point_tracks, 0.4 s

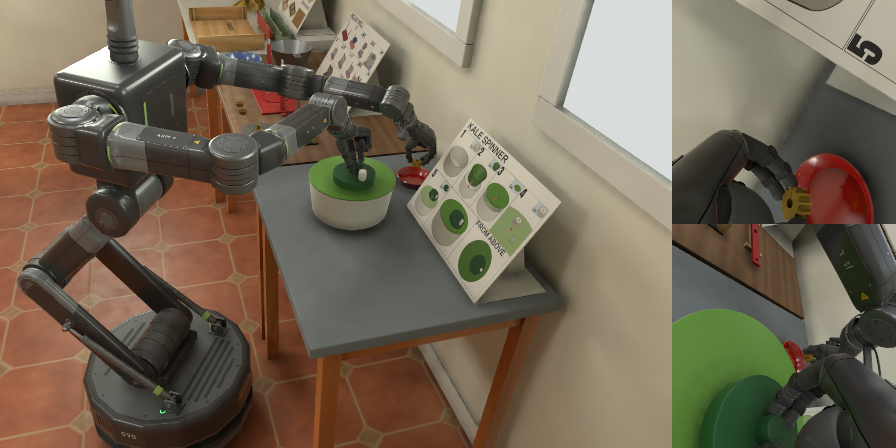R 50 -154 1507, 25 84 48, 32 -54 78, 20, tips 16 25 124, 24 61 126, 6 59 125, -10 43 56, -22 42 51. L 243 -193 1737, -11 62 77, -99 -6 -10, 22, tips 15 -27 124, 24 -65 125, 6 -64 125, -10 -42 57, -22 -42 52. Base. Camera 1709, 5 -82 -58
0: (343.1, 121.0, 1.450)
1: (352.0, 167.4, 1.492)
2: (356.6, 160.4, 1.522)
3: (0.016, 0.025, 0.124)
4: (0.024, 0.061, 0.126)
5: (0.006, 0.059, 0.125)
6: (-0.010, 0.043, 0.056)
7: (-0.022, 0.042, 0.051)
10: (425.5, 128.3, 1.644)
11: (409.3, 157.9, 1.735)
12: (423.2, 158.9, 1.739)
13: (0.015, -0.027, 0.124)
14: (0.024, -0.065, 0.125)
15: (0.006, -0.064, 0.125)
16: (-0.010, -0.042, 0.057)
17: (-0.022, -0.042, 0.052)
base: (0.000, 0.000, 0.000)

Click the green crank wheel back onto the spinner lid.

0: (343.0, 123.4, 1.453)
1: (352.8, 168.2, 1.501)
2: (355.7, 163.8, 1.520)
3: (0.019, 0.046, 0.118)
4: (0.022, 0.048, 0.121)
5: (0.006, 0.052, 0.122)
7: (-0.021, 0.042, 0.051)
10: (425.5, 128.4, 1.644)
11: (411.8, 158.1, 1.736)
12: (420.8, 158.7, 1.738)
13: (0.017, -0.035, 0.122)
14: (0.023, -0.060, 0.124)
15: (0.006, -0.061, 0.124)
17: (-0.021, -0.042, 0.052)
